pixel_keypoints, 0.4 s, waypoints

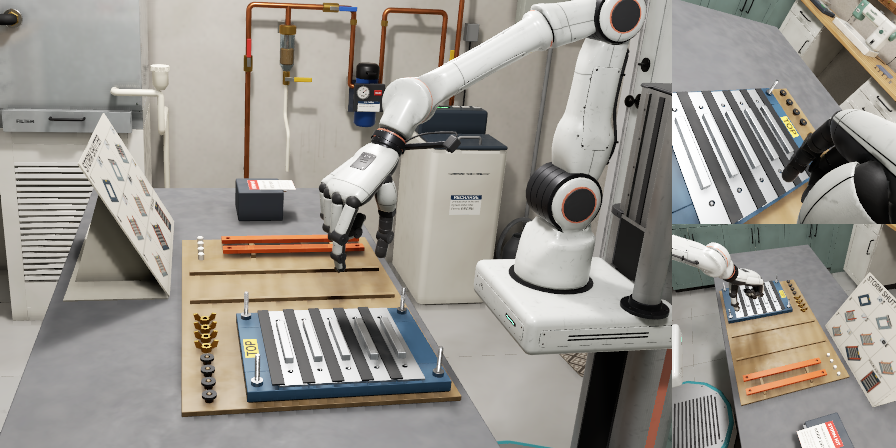R 43 55 1375, -4 95 32, -71 20 -67, 55, tips 21 12 177, 21 117 178, 9 61 105, -14 57 94, -30 56 85. Base. Camera 645, 5 -94 -34

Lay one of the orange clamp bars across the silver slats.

R513423537522514525496517550t500516500i500481500m500500500r500500500l501500500 B500500500
